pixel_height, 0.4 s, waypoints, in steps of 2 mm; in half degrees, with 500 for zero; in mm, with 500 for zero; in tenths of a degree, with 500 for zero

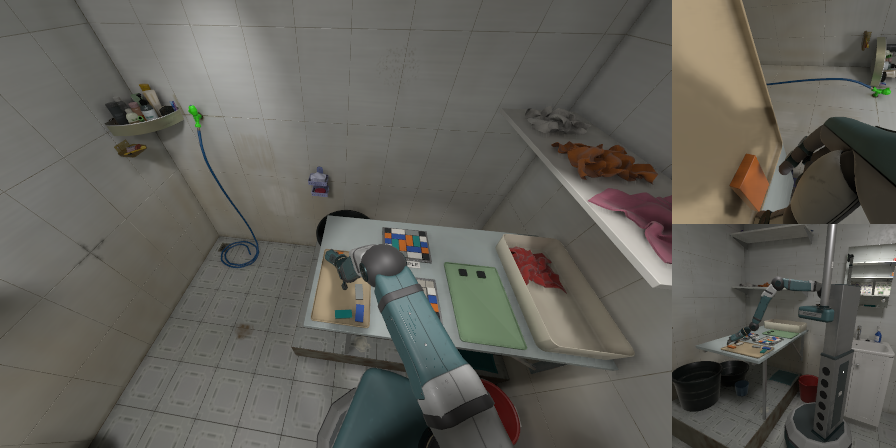R 13 891 602, 33 68 65, -88 -1 47, 28, tips 15 17 124, 15 77 125, 6 44 74. Base. Camera 1790, 0 74 67, 100 0 0

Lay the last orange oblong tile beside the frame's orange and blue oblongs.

R337255444500500500499t500502500i500498500m500500501 B500500500
